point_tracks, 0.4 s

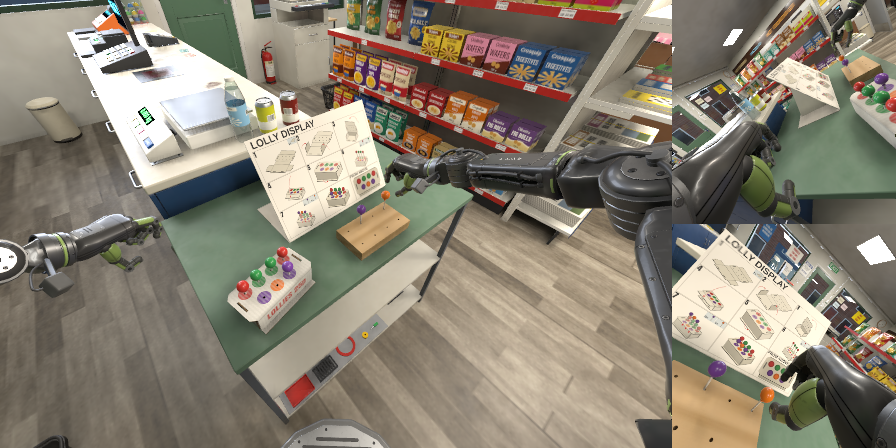R 162 -108 747, -21 43 88, -52 -81 28, 20, tips 15 22 124, 15 71 126, 6 43 74, -10 40 66, -21 39 59. L -405 54 581, 18 41 90, -44 85 -30, 28, tips 16 -17 107, 16 -77 108, 6 -44 74, -10 -41 66, -22 -39 59. Base. Camera 1383, 0 -69 -72
0: (412.0, 157.1, 0.642)
1: (396.5, 190.3, 0.741)
2: (388.2, 179.4, 0.752)
3: (0.015, 0.022, 0.124)
4: (0.015, 0.071, 0.126)
5: (0.006, 0.043, 0.074)
6: (-0.010, 0.040, 0.066)
7: (-0.021, 0.039, 0.059)
10: (96.9, 226.0, 0.473)
11: (143.4, 257.5, 0.574)
12: (157.6, 238.3, 0.588)
13: (0.016, -0.017, 0.107)
14: (0.016, -0.077, 0.108)
15: (0.006, -0.044, 0.074)
16: (-0.010, -0.041, 0.066)
17: (-0.022, -0.039, 0.059)
base: (0.000, 0.000, 0.000)

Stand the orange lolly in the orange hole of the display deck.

0: (404.0, 165.4, 0.680)
1: (390.6, 196.3, 0.779)
2: (382.2, 185.1, 0.791)
3: (0.016, 0.020, 0.124)
4: (0.015, 0.073, 0.126)
5: (0.006, 0.044, 0.074)
7: (-0.021, 0.040, 0.059)
10: (96.8, 225.9, 0.474)
11: (143.3, 257.4, 0.574)
12: (157.5, 238.2, 0.588)
13: (0.015, -0.017, 0.107)
14: (0.016, -0.076, 0.107)
16: (-0.010, -0.041, 0.065)
